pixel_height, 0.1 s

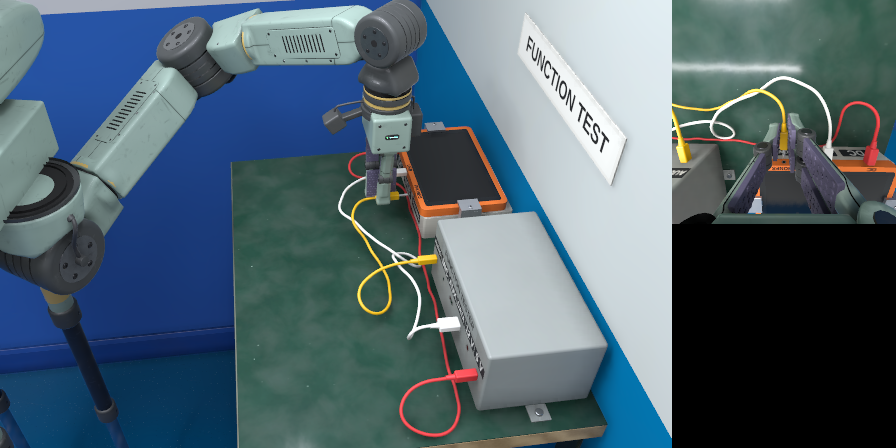R 65 622 789, 0 100 0, -14 0 99, 9. Base. Camera 685, 0 66 75, 100 0 0

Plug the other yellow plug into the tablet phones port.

R381190060500500500491 B500500500
